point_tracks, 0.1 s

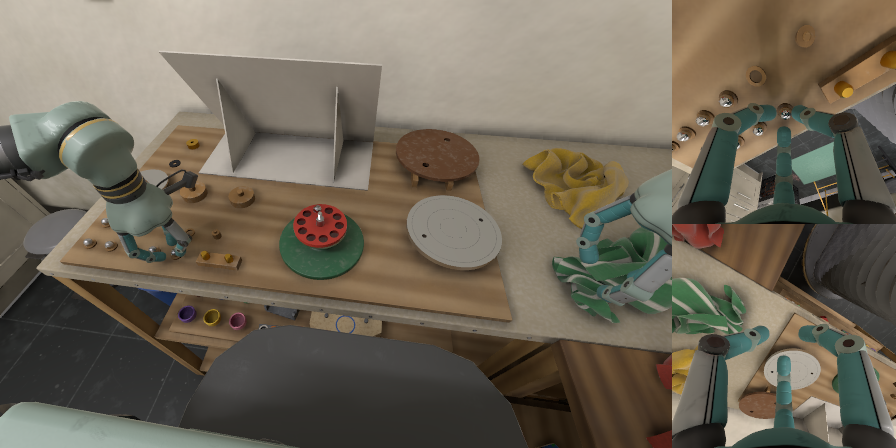R 332 59 352, 0 64 77, -99 -11 9, 40, tips 0 -28 146, 24 14 147, -24 14 147. L -315 46 559, 1 64 77, 97 18 -16, 22, tips 0 19 147, 17 -9 146, -17 -10 147. Base. Head 8 50. Camera 1356, 0 -64 -77
0: (711.9, 202.2, 0.260)
1: (640.2, 275.3, 0.349)
2: (586.7, 269.1, 0.355)
3: (0.000, -0.028, 0.146)
4: (0.024, 0.014, 0.147)
5: (-0.024, 0.014, 0.147)
10: (135.8, 203.2, 0.467)
11: (178.9, 249.3, 0.555)
12: (159.3, 245.0, 0.562)
13: (0.000, 0.019, 0.147)
14: (0.017, -0.009, 0.146)
15: (-0.017, -0.010, 0.147)
base: (0.000, 0.000, 0.000)
head: (0.140, 0.874)

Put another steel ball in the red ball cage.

0: (712.6, 202.3, 0.260)
1: (640.8, 275.4, 0.349)
2: (586.9, 269.1, 0.355)
10: (138.9, 206.9, 0.473)
11: (181.1, 251.8, 0.562)
12: (161.7, 247.4, 0.568)
14: (0.016, -0.010, 0.147)
15: (-0.016, -0.010, 0.147)
